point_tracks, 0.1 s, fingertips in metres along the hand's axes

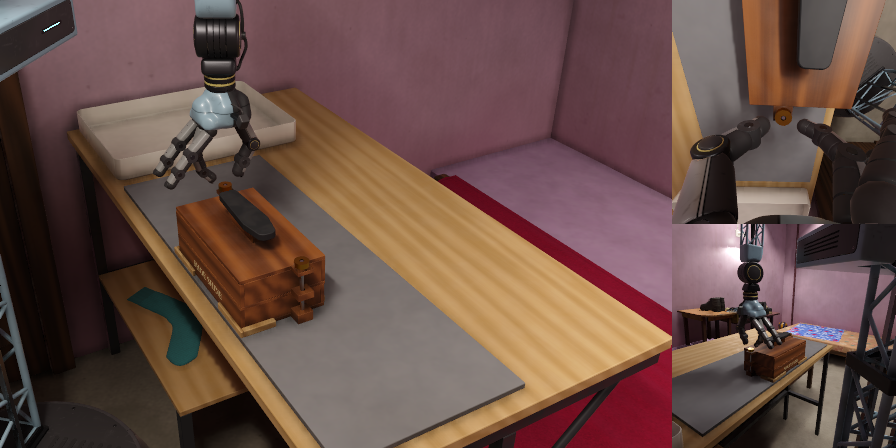R -228 -111 1597, -3 87 50, -86 23 -46, 36, tips 0 -31 176, 30 124 157, 0 28 178, -30 125 157. Camera 891, 2 -86 -51
0: (220.5, 113.5, 1.538)
1: (235.7, 165.9, 1.610)
2: (210.3, 171.5, 1.584)
3 thumb: (0.000, -0.031, 0.176)
4 index: (0.030, 0.124, 0.157)
5 middle: (0.000, 0.028, 0.178)
6 ring: (-0.030, 0.125, 0.157)

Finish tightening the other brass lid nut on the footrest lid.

0: (222.6, 121.6, 1.549)
1: (236.4, 173.7, 1.620)
2: (212.0, 178.9, 1.595)
4 index: (0.030, 0.125, 0.157)
6 ring: (-0.030, 0.125, 0.158)
